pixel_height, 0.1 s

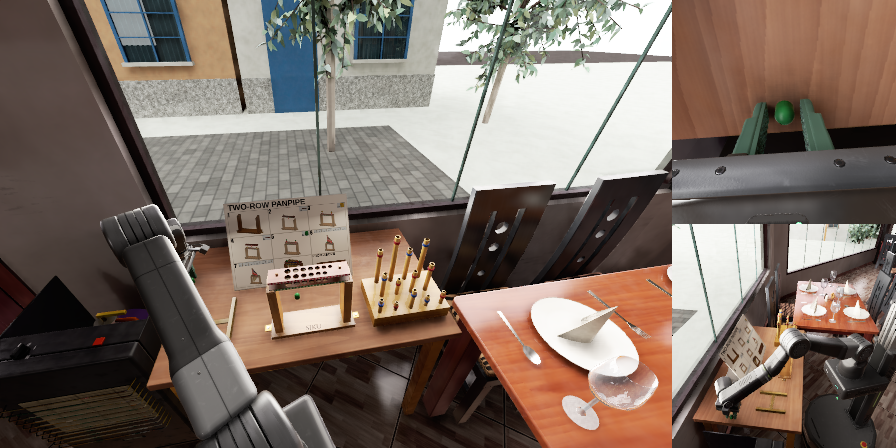R -538 751 682, 0 100 0, 18 0 -98, 31. Base. Camera 766, 0 59 81, 100 0 0

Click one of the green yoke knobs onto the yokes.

R191279015500500500469 B500500500
